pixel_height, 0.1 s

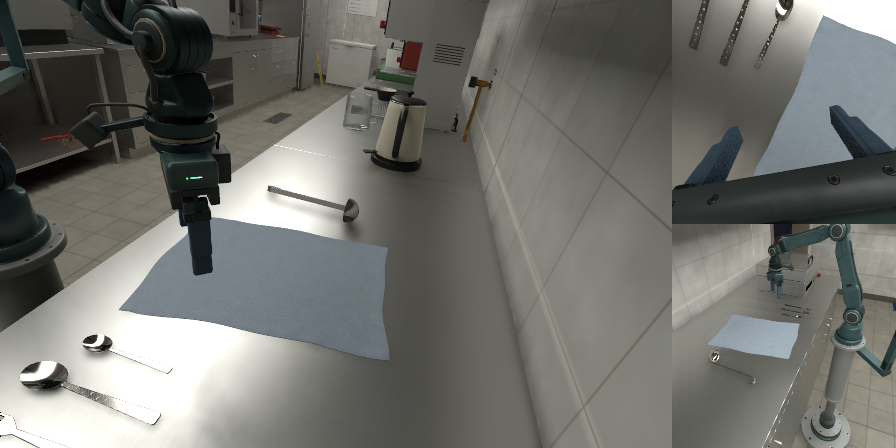R -146 259 364, 0 100 0, -46 0 89, 98. Camera 433, 6 51 86, 99 -12 0

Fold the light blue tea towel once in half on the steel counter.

R194228167500515500460
